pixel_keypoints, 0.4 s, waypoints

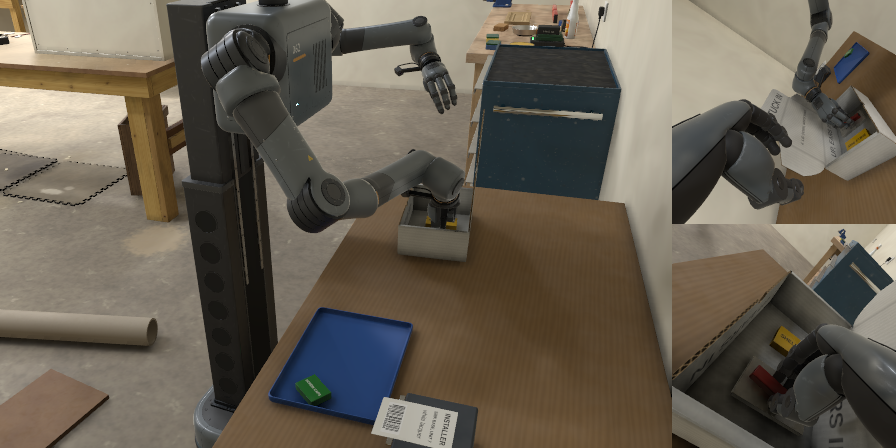R 251 21 1475, 3 88 48, 24 -47 85, 11, tips 17 28 124, 24 57 125, 6 54 125, -14 43 57. L 292 -324 1645, 32 95 2, 8 -4 100, 42, tips 17 -17 124, 26 -75 125, 6 -76 125, -15 -76 121. Base. Camera 741, -2 -88 -47

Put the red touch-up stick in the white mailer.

R602445500599516498600504502t500499500i500502500m500501500r500500500 L590263500603327502605322497t500500500i500500500m500500500r500501500 B500500500
